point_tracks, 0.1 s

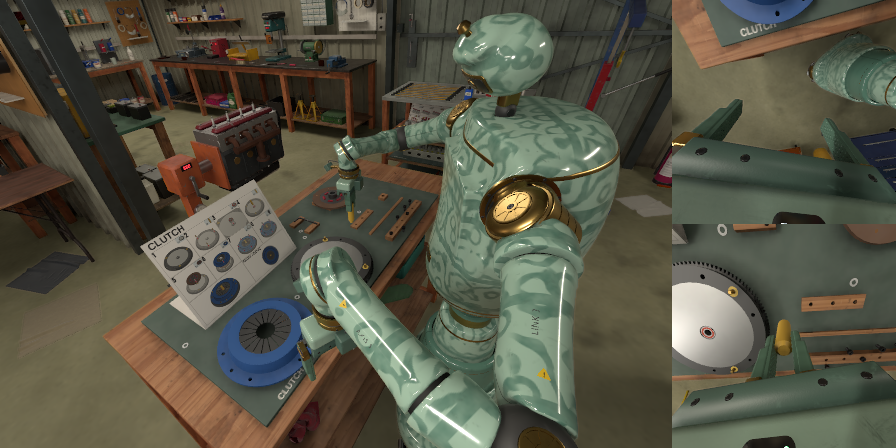R 52 -64 1096, 8 80 60, 41 -57 71, 20. L 7 246 581, 8 81 59, 87 -34 36, 110. Base. Camera 750, -7 -80 -59
0: (348.0, 174.6, 1.025)
1: (347.6, 208.0, 1.082)
2: (351.8, 201.9, 1.111)
10: (333.9, 314.1, 0.511)
11: (367.7, 338.3, 0.605)
12: (307.6, 372.9, 0.558)
base: (0.000, 0.000, 0.000)

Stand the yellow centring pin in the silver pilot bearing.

0: (341.9, 182.3, 0.990)
1: (342.8, 214.9, 1.055)
2: (345.0, 211.7, 1.069)
10: (333.9, 314.2, 0.511)
11: (367.7, 338.3, 0.605)
12: (307.6, 372.9, 0.558)
